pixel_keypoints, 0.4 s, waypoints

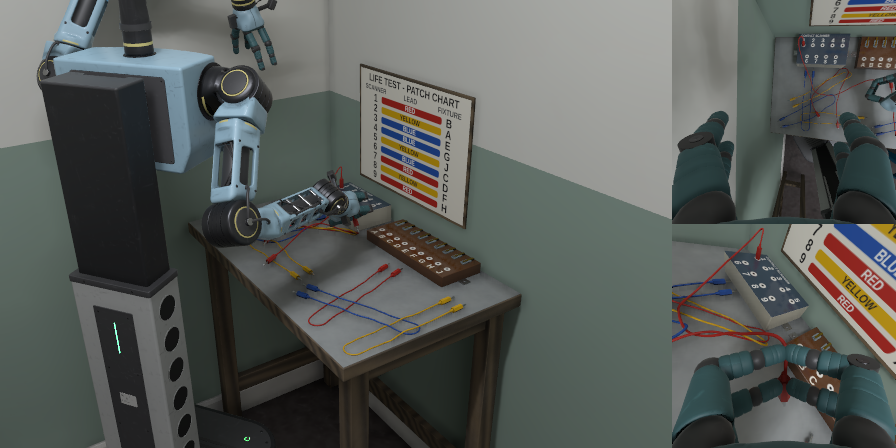R 45 -33 1778, 30 14 94, 91 -34 -24, 0, tips 19 -5 110, 19 7 111, -19 10 108, -19 -9 108. L -215 -446 1765, 11 75 66, 59 48 -64, 112, tips 19 66 131, 19 -66 131, -19 -66 131, -19 66 131. Base. Camera 853, -2 -90 -43

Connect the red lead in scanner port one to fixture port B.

R509487527535474512541475507t500508494i500488490m500492495r500507495 L409182500
